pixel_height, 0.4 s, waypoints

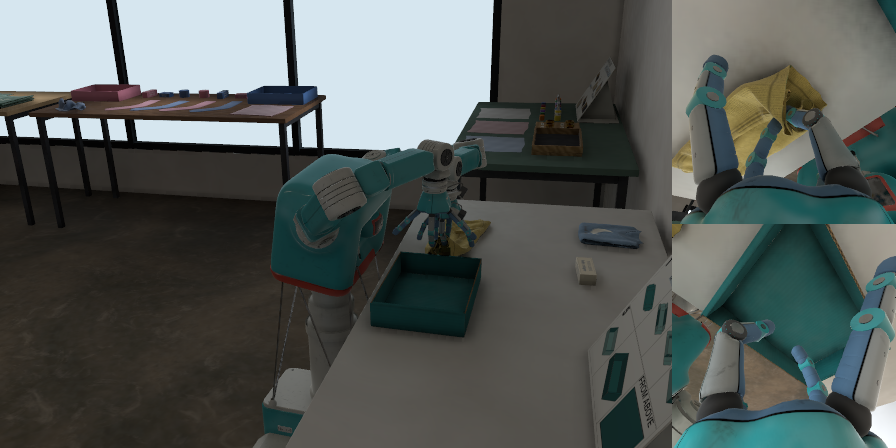R 216 638 1553, 0 100 -1, -28 -1 -96, 32, tips 0 -23 123, 97 0 108, 0 23 123, -96 0 109. L 278 732 1768, 0 100 0, -42 0 -91, 1, tips 0 5 124, 75 0 122, 0 -9 121, -75 0 122. Base. Camera 781, -1 35 94, 100 4 0

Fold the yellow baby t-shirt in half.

R433238143500500500501t500500500i500500500m500500500r500500500 L443244037500500500499t500477483i500500500m500526481r500500499 B500500499
